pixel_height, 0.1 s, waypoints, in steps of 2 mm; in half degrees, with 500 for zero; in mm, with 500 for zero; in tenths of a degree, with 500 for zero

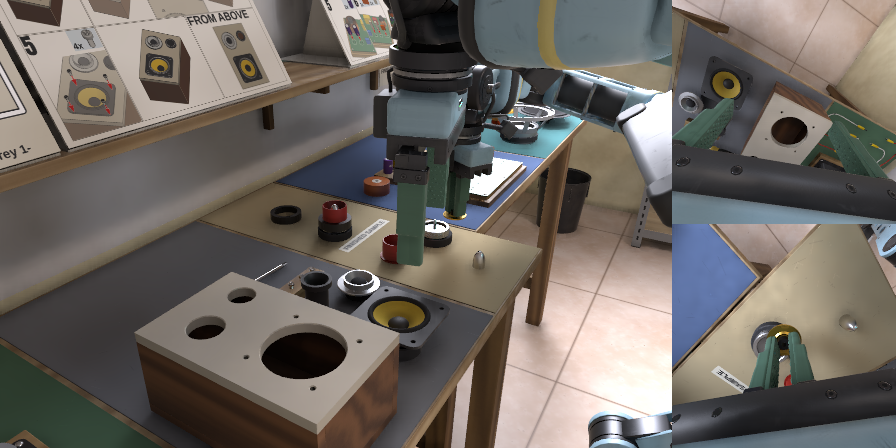R 201 398 891, 0 100 -1, 46 0 -89, 13. L 76 216 456, 0 100 0, -32 0 -95, 110. Base. Camera 1250, -1 43 90, 100 2 0

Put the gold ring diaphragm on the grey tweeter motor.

R437202427501494501488 L424218517 B500500500
